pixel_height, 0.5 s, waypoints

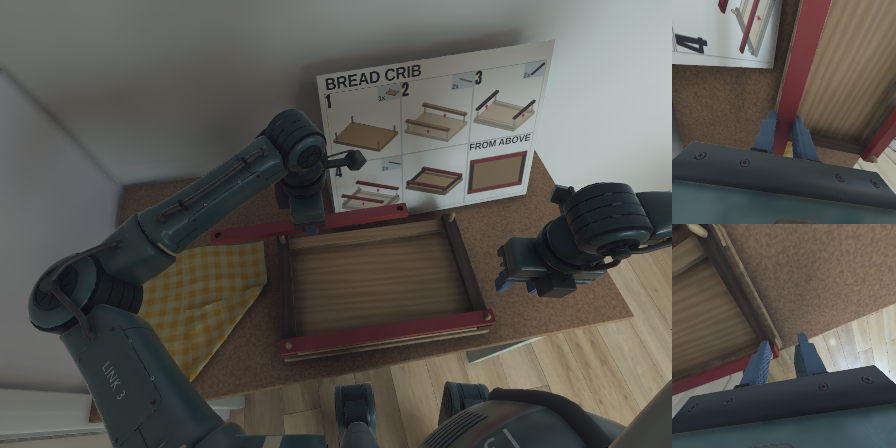R 269 525 174, 0 100 0, 100 0 -5, 38. L -62 534 298, -1 100 -1, 15 -1 -99, 22. Base. Camera 639, -3 88 48, 100 3 0

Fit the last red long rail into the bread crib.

R516284114500500500500 L363217099501502499478
